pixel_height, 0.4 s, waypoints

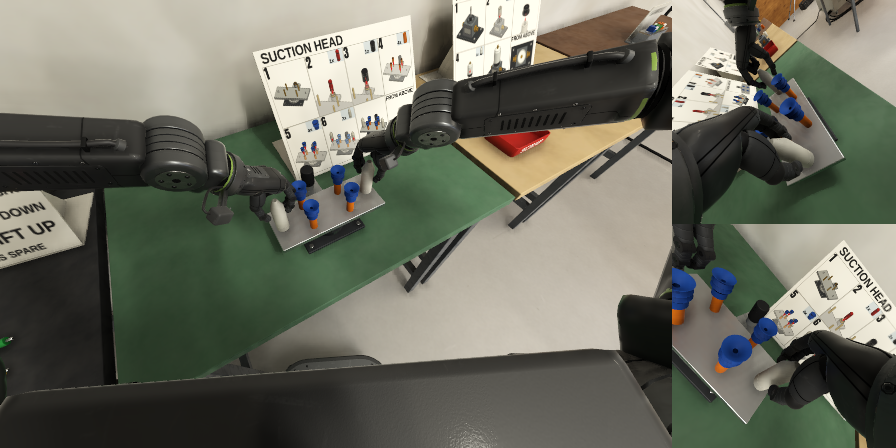R 71 388 382, 2 100 -1, -64 2 77, 29, tips 12 20 103, 20 63 105, 5 61 105, -8 34 48, -18 34 43. L -114 387 281, -2 100 -2, -79 -2 -61, 29, tips 15 -19 104, 20 -61 105, 5 -61 105, -8 -34 49, -18 -34 45. Base. Camera 510, 0 84 55, 100 0 0

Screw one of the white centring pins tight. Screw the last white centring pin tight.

R368170124500399502502t500499501i500498500m500500500r500500507l500498506 L277209125502398499501t498500500i500500500m500500500r500501504l500501503 B500500500
